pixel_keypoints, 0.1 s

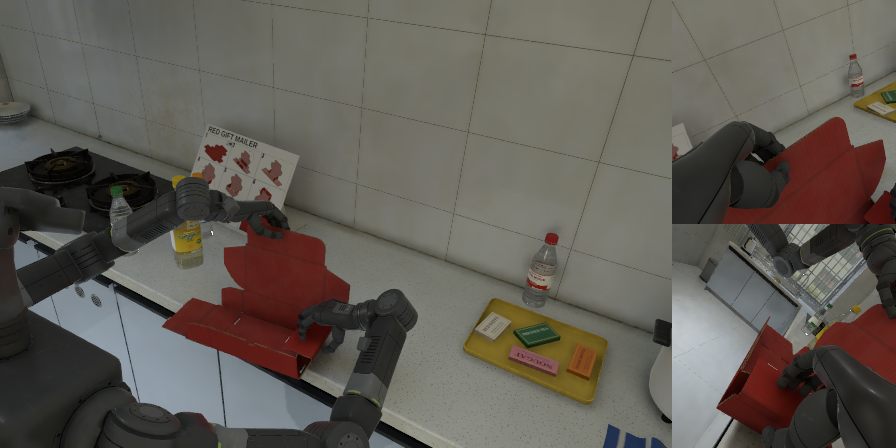R -47 263 1170, -39 70 60, -83 -55 10, 48, tips 15 15 125, 21 74 125, 4 82 126, -13 80 122, -27 82 109. L -139 38 1205, 42 78 46, -62 61 -48, 0, tips 19 -60 115, 21 -72 125, 4 -66 124, -12 -64 121, -27 -83 110. Base. Camera 1702, 4 -86 -51

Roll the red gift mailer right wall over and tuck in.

R495627506487687506460658505t500500500i499504501m500498500r500500500l500500500 L415466502437532502442524502t494484488i500521494m500512495r500500500l500500500
